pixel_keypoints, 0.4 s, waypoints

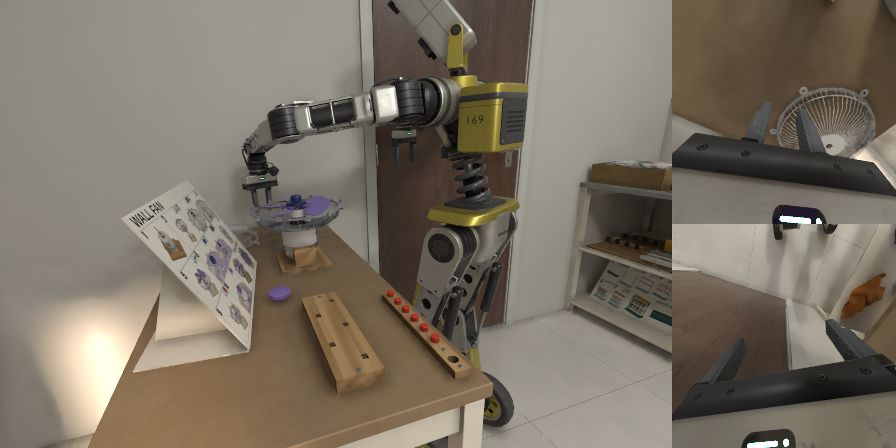R 278 -256 1338, 6 96 28, -67 25 -69, 110. L -254 -55 1149, 7 96 28, -81 22 -55, 35. Base. Camera 371, -6 -96 -28

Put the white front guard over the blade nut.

R567359500 L416436492416490484426485499 B500500500
